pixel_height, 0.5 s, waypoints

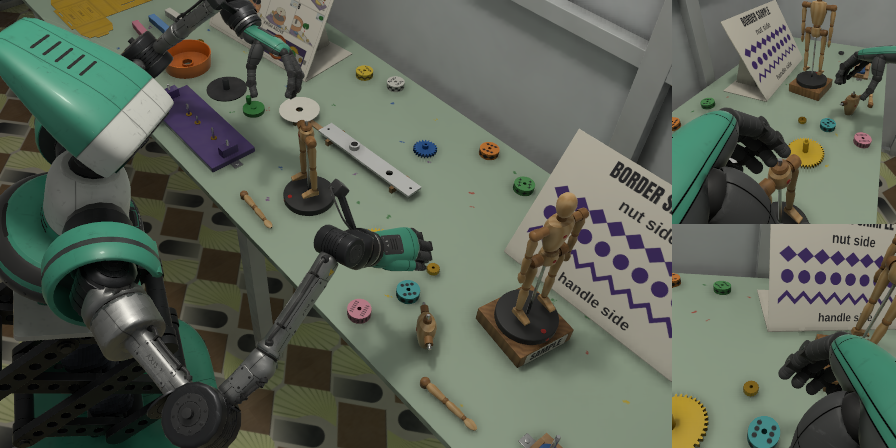R 107 963 810, 2 89 46, 98 -10 16, 67, tips 15 6 124, 21 88 126, 4 88 126, -13 88 121, -28 91 109. L -133 846 1139, -3 78 -63, -97 12 19, 60, tips 15 -9 124, 21 -84 125, 4 -84 125, -13 -85 122, -27 -87 109. Base. Camera 1126, 0 74 67, 100 0 0

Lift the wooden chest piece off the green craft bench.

R429306114446520506501t500500500i501501500m500499500r500500500l500500500 L226097297551533506501t500500500i500499500r500500500l499500501 B500500500
